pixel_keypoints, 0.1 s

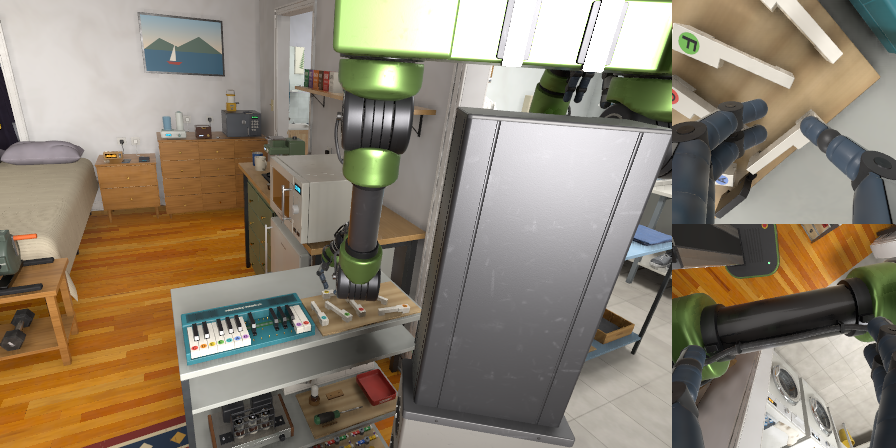R 518 -259 785, -6 92 38, 15 -37 92, 126, tips 0 -75 146, 12 74 147, -12 74 147. L -15 219 1331, -7 93 37, -88 -23 41, 26, tips 0 22 145, 12 -22 147, -12 -21 146. Base. Camera 1641, 6 -92 -38

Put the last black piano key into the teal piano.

R769214500 L512538532504578538516588526t500500501i500500500m500500500 B500500500
